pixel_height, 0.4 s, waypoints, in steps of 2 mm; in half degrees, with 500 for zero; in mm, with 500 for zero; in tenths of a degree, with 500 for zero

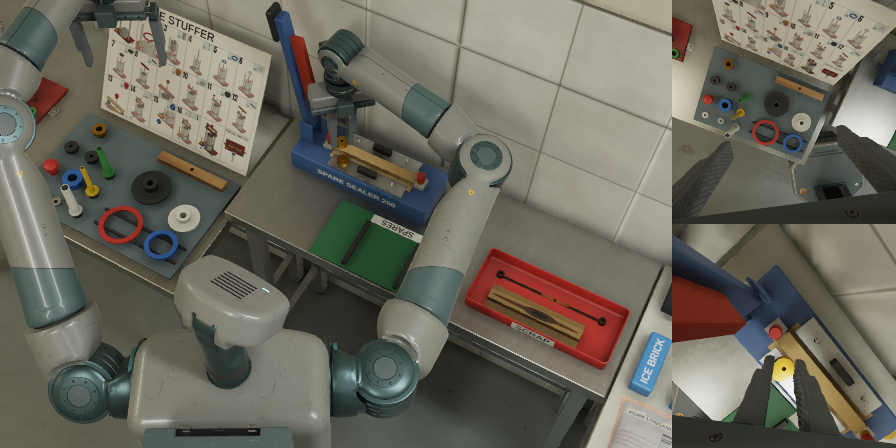R -12 1510 1167, -1 100 -1, 98 1 21, 24. L -417 1255 1168, 0 100 0, 100 0 1, 128. Base. Camera 2447, -1 85 53, 100 2 0

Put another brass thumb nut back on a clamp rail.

R357129460502459499492 L125057596 B500500500
